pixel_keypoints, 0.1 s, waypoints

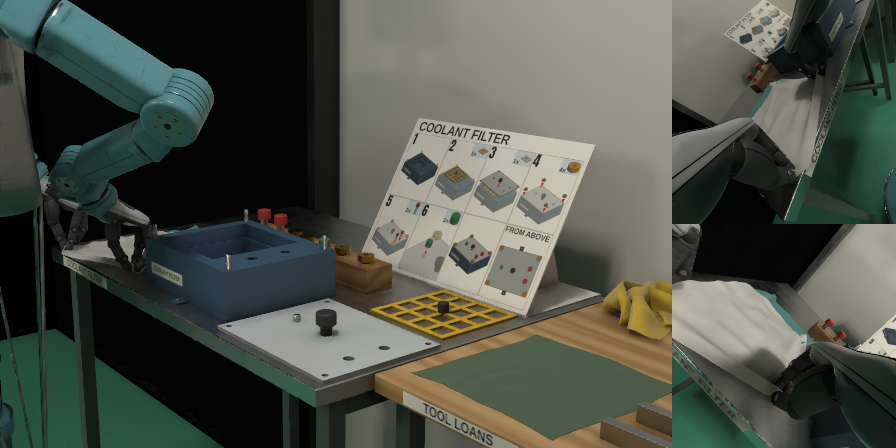R -380 76 1757, 1 97 25, 72 -18 66, 0, tips 16 42 122, 21 56 125, 5 55 124. L -536 39 1899, 0 97 24, -99 3 -13, 0, tips 13 -42 125, 17 -50 125, 5 -48 125. Base. Camera 511, 0 -97 -24

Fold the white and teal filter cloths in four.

R294453501292550499304546501t501510496i499492497m500498499 L234427501233515501243515501t504482493i502513495m500504498 B500500500
